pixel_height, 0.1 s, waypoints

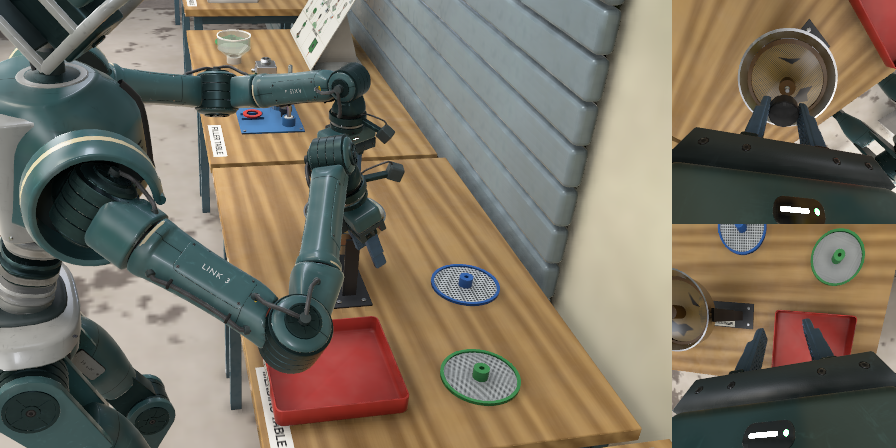R 98 731 1136, 35 92 20, 48 0 -88, 51. L 58 736 1374, 2 100 0, -74 2 -67, 37. Base. Camera 941, 3 52 86, 100 -6 0

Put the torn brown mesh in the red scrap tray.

R361233209500490500500 L334164224503497493490 B500500500
